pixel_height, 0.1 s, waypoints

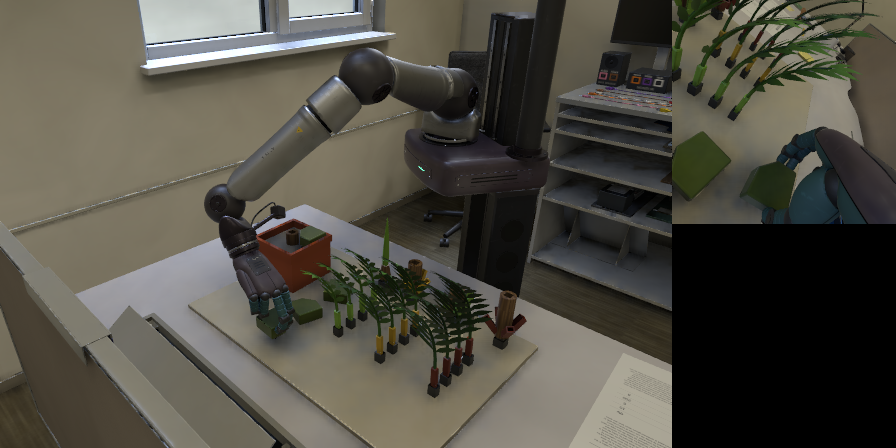R -126 611 815, -1 100 0, 66 0 -75, 50, tips 15 12 125, 24 78 126, 6 78 126, -10 41 57, -22 41 52. Base. Camera 673, 0 45 89, 100 1 0

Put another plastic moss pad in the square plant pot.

R272266130502547499485t501512499i499494500m500494499r500501499l500500500 B499500500
